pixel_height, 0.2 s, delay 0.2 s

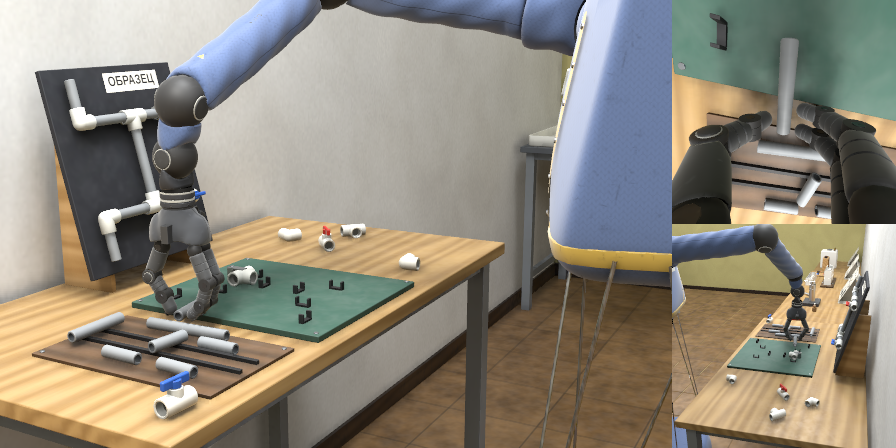R -274 484 1535, 1 100 0, 93 -1 -36, 31, tips 0 -28 176, 15 26 178, -15 26 178. Base. Camera 514, 0 22 98, 100 1 0

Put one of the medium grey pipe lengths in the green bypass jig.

R183306025500500500477t500511500i500488500m500489500 B500500500
